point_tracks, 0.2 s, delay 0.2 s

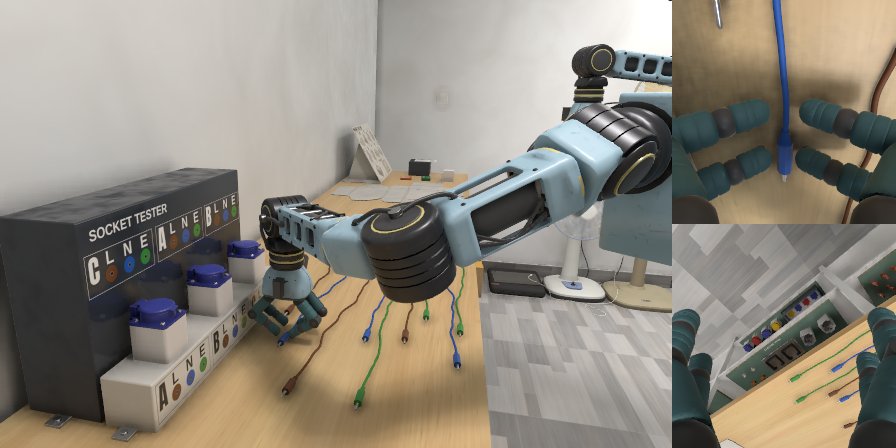R 558 -140 1111, 0 97 26, -81 15 -57, 112, tips 19 -66 131, 19 66 131, -19 66 131, -19 -66 131. L -84 199 868, 0 96 28, 96 8 -26, 16, tips 19 16 109, 19 -16 109, -19 -16 109, -19 16 109. Base. Camera 416, 0 -97 -26
0: (585.9, 107.8, 1.080)
1: (593.4, 159.5, 1.149)
2: (563.3, 163.9, 1.074)
3: (0.019, -0.066, 0.131)
4: (0.019, 0.066, 0.131)
5: (-0.019, 0.066, 0.131)
6: (-0.019, -0.066, 0.131)
10: (286.2, 271.4, 0.835)
11: (297.3, 335.4, 0.864)
12: (278.4, 332.6, 0.873)
13: (0.019, 0.016, 0.109)
14: (0.019, -0.016, 0.109)
15: (-0.019, -0.016, 0.109)
16: (-0.019, 0.016, 0.109)
base: (0.000, 0.000, 0.000)

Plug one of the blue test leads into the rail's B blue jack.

0: (585.9, 107.8, 1.080)
1: (593.4, 159.5, 1.149)
2: (563.3, 164.0, 1.074)
10: (286.6, 275.1, 0.837)
11: (297.6, 338.9, 0.865)
12: (278.5, 336.0, 0.875)
13: (0.019, 0.017, 0.109)
